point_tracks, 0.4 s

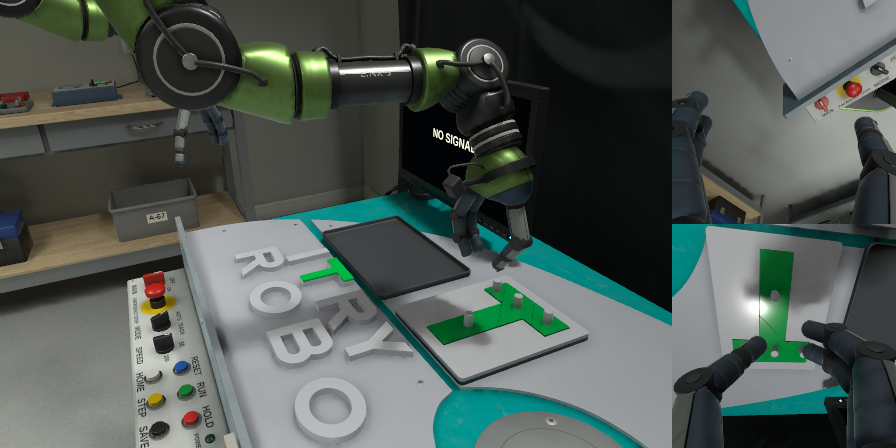R 207 38 689, -1 88 48, -54 -41 74, 31, tips 0 -24 146, 12 24 147, -12 24 147. L -279 -157 1029, 4 91 42, -32 41 -85, 126, tips 0 75 145, 12 -74 147, -12 -74 147. Camera 459, -5 -91 -42
0: (499.1, 170.4, 0.632)
1: (499.2, 259.3, 0.670)
2: (471.0, 242.7, 0.708)
3: (0.000, -0.024, 0.146)
4: (0.012, 0.024, 0.147)
5: (-0.012, 0.024, 0.147)
10: (190.5, 87.8, 0.978)
11: (179.4, 157.5, 0.966)
12: (218.5, 137.7, 1.091)
13: (0.000, 0.075, 0.145)
14: (0.012, -0.074, 0.147)
15: (-0.012, -0.074, 0.147)

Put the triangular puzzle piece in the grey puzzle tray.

0: (506.3, 159.2, 0.668)
1: (505.0, 240.8, 0.714)
2: (483.6, 234.3, 0.732)
3: (0.000, -0.009, 0.141)
4: (0.012, 0.012, 0.144)
5: (-0.012, 0.012, 0.144)
10: (190.4, 87.8, 0.978)
11: (179.3, 157.5, 0.966)
12: (218.5, 137.7, 1.091)
